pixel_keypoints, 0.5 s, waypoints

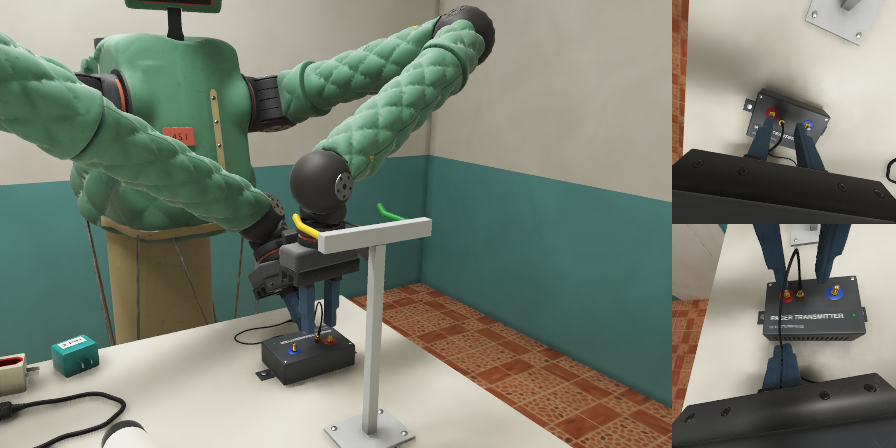R -47 171 870, 41 88 -23, -73 17 -67, 0. L -25 143 783, -2 96 26, -78 15 -60, 30. Camera 1220, 2 -96 -27

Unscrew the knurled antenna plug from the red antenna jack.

R442516487474612485467615488 L508430494492555494518545494
